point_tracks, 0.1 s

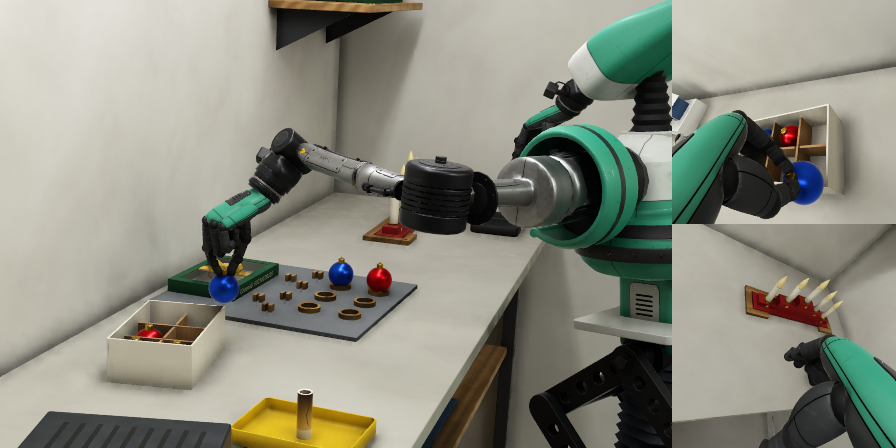R 433 -131 2242, -4 97 23, -65 -20 74, 96, tips 15 -12 123, 21 106 124, 4 106 125, -13 107 122, -28 104 102. L -183 70 1695, -8 97 22, 93 -1 37, 1, tips 15 -34 124, 16 -56 125, 6 -45 63, -10 -42 56, -22 -42 51. Base. Camera 609, 4 -97 -23
0: (541.2, 106.4, 2.214)
1: (558.0, 166.4, 2.199)
2: (515.5, 157.8, 2.284)
3: (0.015, -0.012, 0.123)
4: (0.021, 0.106, 0.124)
5: (0.004, 0.106, 0.125)
6: (-0.013, 0.107, 0.122)
7: (-0.028, 0.104, 0.102)
10: (226.6, 194.1, 1.668)
11: (229.0, 266.2, 1.699)
12: (216.3, 266.5, 1.691)
13: (0.015, -0.034, 0.124)
14: (0.016, -0.056, 0.125)
15: (0.006, -0.045, 0.063)
16: (-0.010, -0.042, 0.056)
17: (-0.022, -0.042, 0.051)
base: (0.000, 0.000, 0.000)

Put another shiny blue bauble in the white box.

0: (541.1, 106.4, 2.214)
1: (557.9, 166.4, 2.199)
2: (515.4, 157.9, 2.284)
10: (206.4, 199.3, 1.626)
11: (208.6, 273.2, 1.656)
12: (196.7, 273.9, 1.646)
13: (0.016, -0.047, 0.120)
14: (0.018, -0.044, 0.120)
